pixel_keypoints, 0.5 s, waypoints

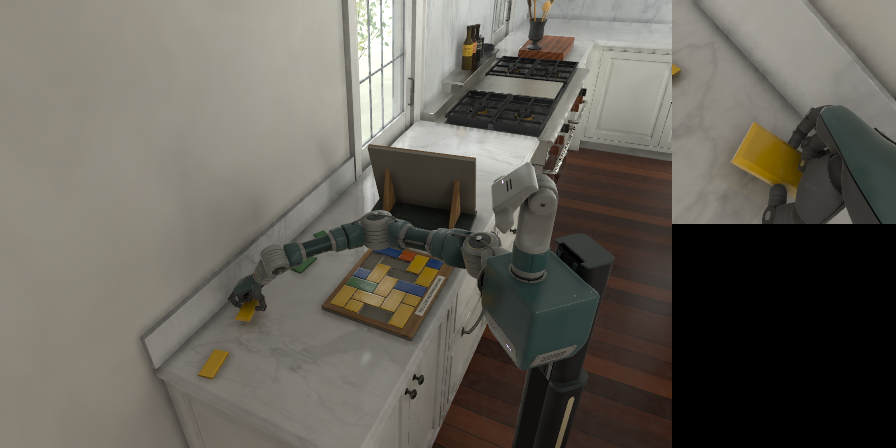R -267 266 1581, 6 84 54, -96 -9 25, 25, tips 16 20 107, 16 75 107, 6 43 67, -10 40 60, -21 39 54. Base. Camera 1110, -6 -83 -55

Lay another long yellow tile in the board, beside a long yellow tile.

R435549512445596513436594511t501515496i502486495m500501495r499502497l500501498 B500500500
